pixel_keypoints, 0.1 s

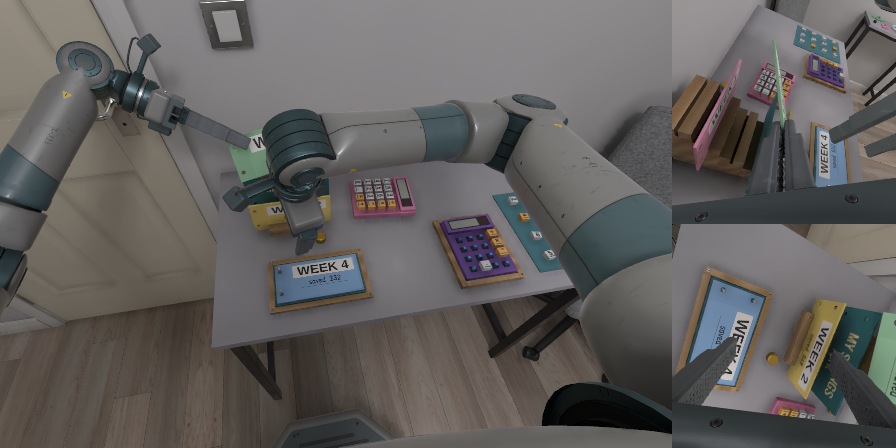R -85 -8 617, -16 31 94, -36 -90 23, 112. L -186 -165 648, 81 30 50, 37 38 -84, 4. Base. Head -10 53. Camera 658, 0 -60 -80

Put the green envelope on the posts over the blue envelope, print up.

R454437471460513498432418461 L347370512410409492410409486 B500500500
